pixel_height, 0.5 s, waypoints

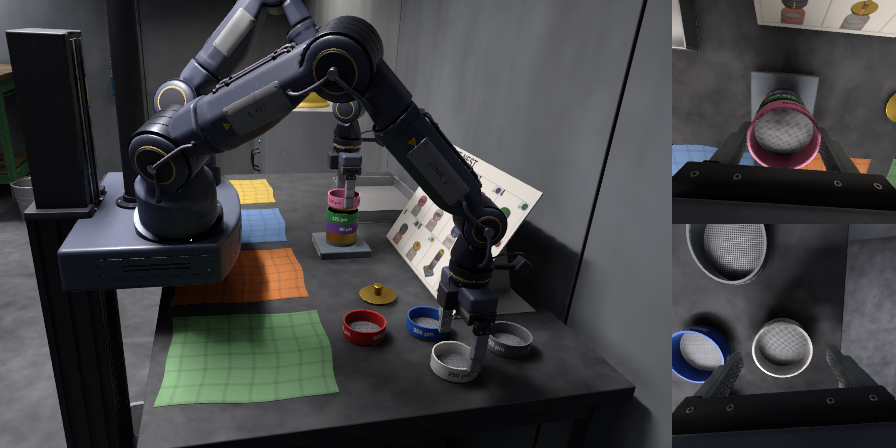R 231 496 730, 0 100 1, 23 1 -97, 102. L 42 412 1218, 0 100 0, 22 0 -98, 78. Base. Camera 552, 2 37 93, 100 -5 0

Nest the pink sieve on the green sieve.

R458341058499501500500 L343196140500500500477 B500500500
